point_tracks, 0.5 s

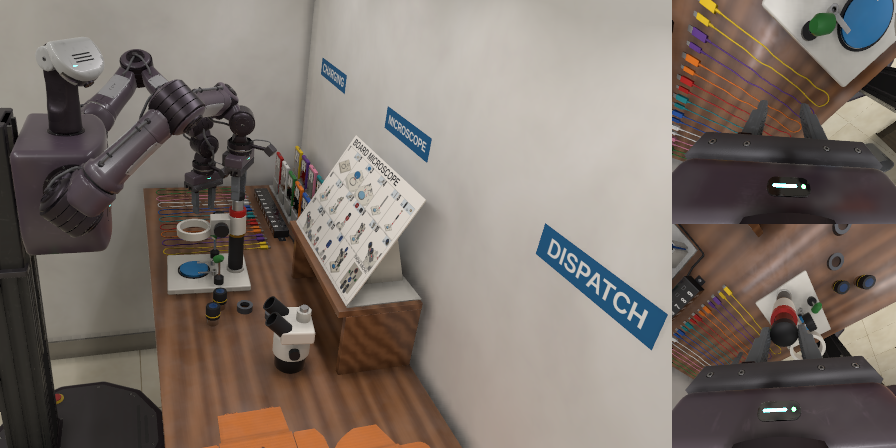R -272 -87 1600, -12 88 45, -19 43 -88, 39. L -412 -52 1786, -11 89 45, -65 28 -71, 46. Base. Camera 942, 11 -89 -45
0: (239.2, 151.3, 1.546)
1: (240.9, 187.9, 1.626)
2: (233.8, 195.9, 1.574)
10: (203.0, 170.5, 1.732)
11: (193.8, 209.1, 1.763)
12: (211.2, 203.6, 1.810)
base: (0.000, 0.000, 0.000)

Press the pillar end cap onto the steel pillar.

0: (238.8, 158.8, 1.556)
1: (239.7, 195.8, 1.630)
2: (234.4, 201.8, 1.591)
10: (202.8, 170.4, 1.732)
11: (193.6, 209.0, 1.762)
12: (211.0, 203.5, 1.809)
